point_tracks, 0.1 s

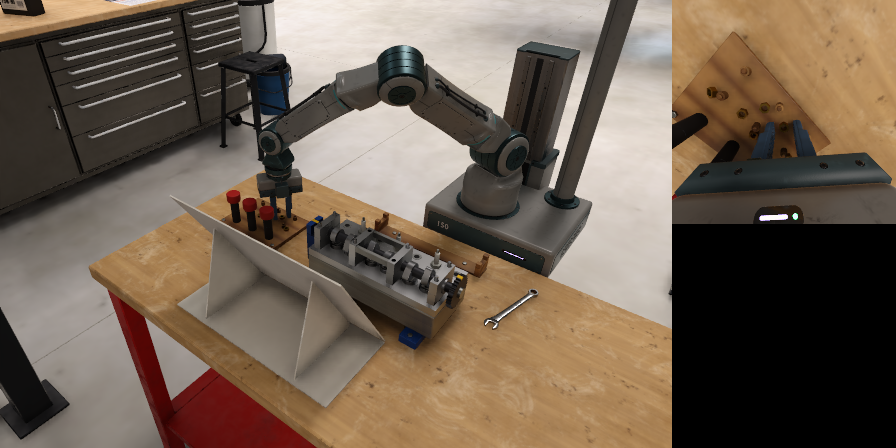R -146 -27 1341, 0 81 59, 96 -16 22, 26. Base. Camera 783, 0 -81 -58
0: (278.0, 174.2, 1.271)
1: (272.3, 214.2, 1.336)
2: (289.1, 211.6, 1.346)
base: (0.000, 0.000, 0.000)

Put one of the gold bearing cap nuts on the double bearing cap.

0: (278.4, 174.3, 1.271)
1: (277.5, 213.5, 1.339)
2: (284.9, 212.4, 1.343)
